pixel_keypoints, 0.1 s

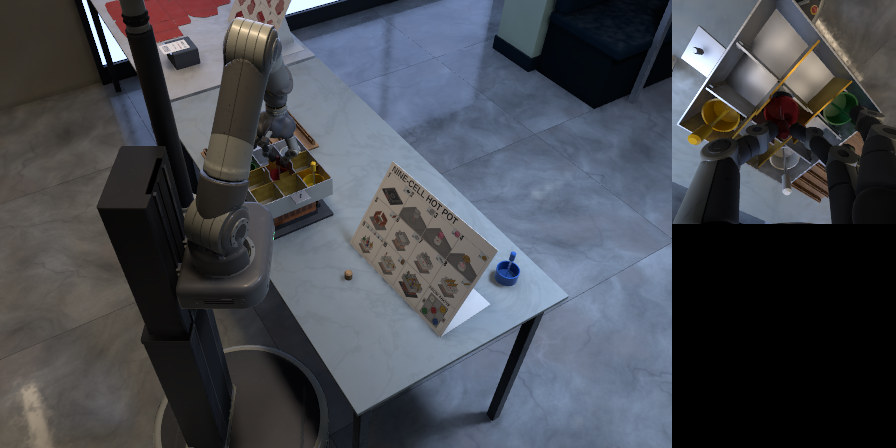R -179 -205 1836, -5 67 74, -94 -28 20, 14, tips 0 -20 176, 30 94 176, 0 17 178, -30 95 176. Base. Camera 2199, 0 -69 -73

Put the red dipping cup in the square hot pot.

R440353500447401499435396500t500496500i500500500m500504500r500500500 B500500500
